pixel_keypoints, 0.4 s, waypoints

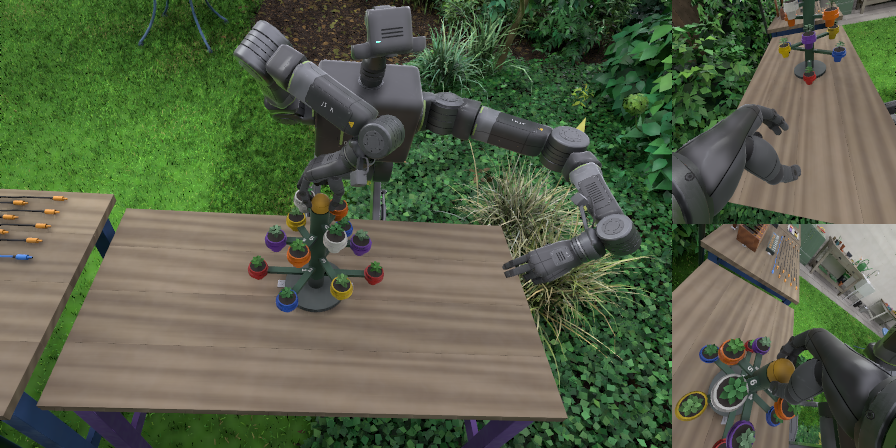R -34 -47 938, -8 67 74, -96 -24 12, 33, tips 16 22 124, 24 69 125, 6 71 125, -10 43 55, -22 42 51. L 457 102 1051, -24 33 91, 90 -28 33, 60, tips 15 -9 124, 24 -84 125, 6 -84 125, -10 -40 66, -21 -39 59. Base. Camera 998, 7 -67 -74

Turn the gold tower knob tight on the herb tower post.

R486404501491471500475462501t499525492i498487497m500486495r500500500l500500500 L716541501693554499670566502t500500500i500500500m500501500r500500500l500500500 B500500500
